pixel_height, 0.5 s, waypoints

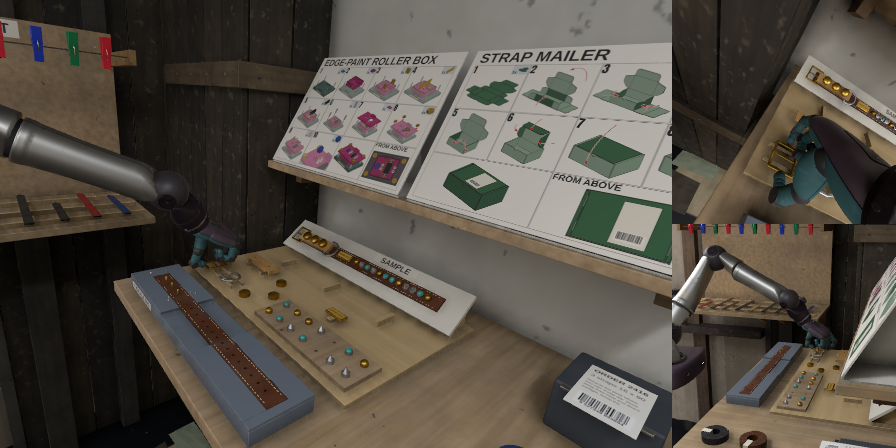R -255 387 839, -10 99 12, 76 0 65, 29, tips 16 16 107, 16 77 107, 6 43 74, -10 40 66, -21 39 59. Base. Camera 402, 2 30 95, 100 -8 0

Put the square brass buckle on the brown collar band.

R214266012500500500492t501505499i501495500m500501499r500500500l501500500
